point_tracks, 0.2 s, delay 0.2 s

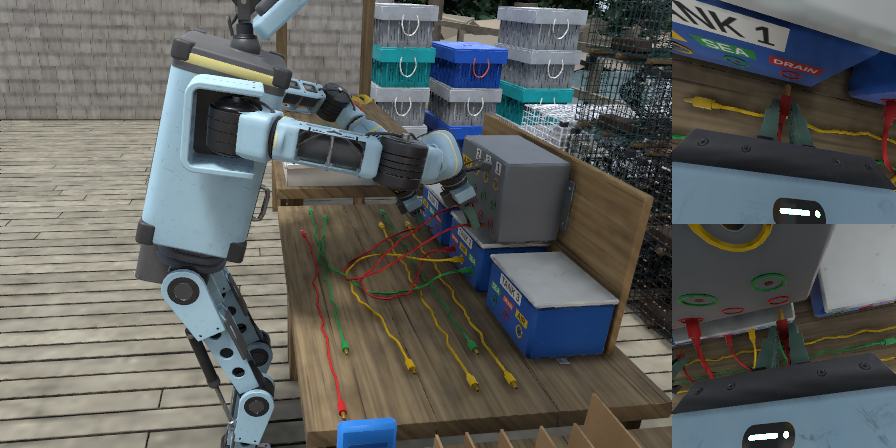R 354 -5 1438, 46 79 40, 15 37 -92, 14. L 280 6 1796, 46 79 41, 15 38 -91, 14. Base. Camera 738, 3 -92 -38
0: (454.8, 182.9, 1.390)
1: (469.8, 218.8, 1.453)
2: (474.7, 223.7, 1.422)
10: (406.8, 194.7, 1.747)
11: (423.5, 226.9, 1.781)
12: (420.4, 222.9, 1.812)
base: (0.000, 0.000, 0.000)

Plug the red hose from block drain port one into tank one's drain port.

0: (460.0, 182.7, 1.391)
1: (475.8, 219.6, 1.448)
2: (478.7, 222.5, 1.429)
10: (411.0, 194.5, 1.749)
11: (426.7, 226.1, 1.789)
12: (424.8, 223.7, 1.807)
